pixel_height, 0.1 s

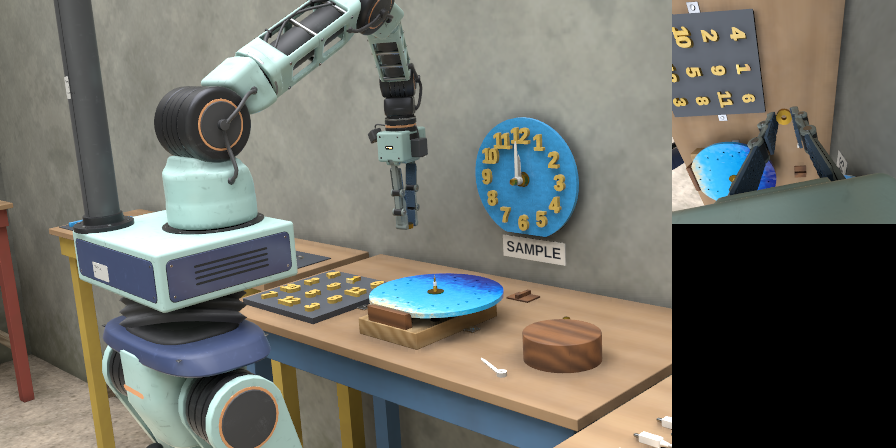R 113 394 1808, 0 100 0, 59 0 81, 24. Base. Camera 535, -2 21 98, 100 8 0

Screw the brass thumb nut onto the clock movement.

R410221140500473500476 B500500500
